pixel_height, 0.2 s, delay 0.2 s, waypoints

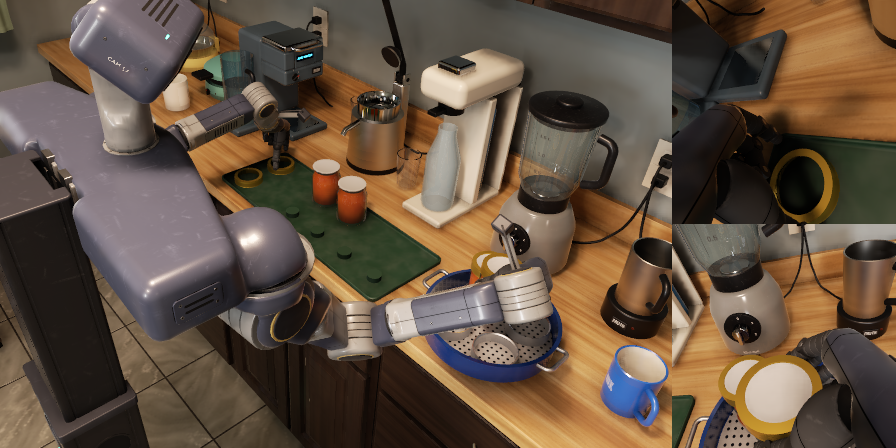R 308 689 781, -30 70 65, 91 1 41, 64, tips 14 6 124, 21 83 125, 3 86 125, -13 83 122, -27 82 109. L -130 798 1382, 0 100 0, -18 0 -98, 61, tips 15 5 125, 15 -98 126, 6 -43 74, -10 -40 66, -21 -39 59. Base. Camera 841, 1 60 80, 100 -2 0

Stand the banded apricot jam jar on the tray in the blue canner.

R539279142499496498485t502536494i499481497m500488498r501494499 L280154043500500500501t500500500i500500500m500499500r500500500l500500500 B500500500
